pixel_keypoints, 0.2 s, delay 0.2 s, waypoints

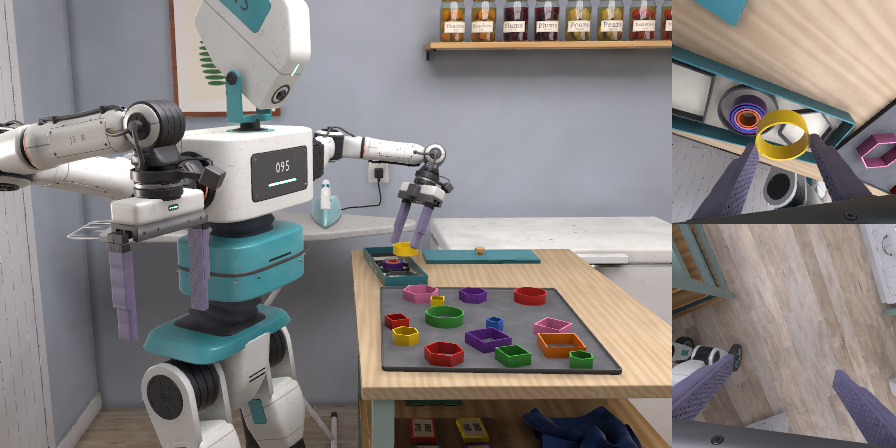R -232 124 978, 1 98 21, -50 18 -85, 128. L 192 50 1997, -33 94 -10, 65 15 -75, 66. Base. Camera 1418, -1 -98 -21

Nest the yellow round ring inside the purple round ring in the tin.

R326506500 L569473520565535523546527520 B499500500
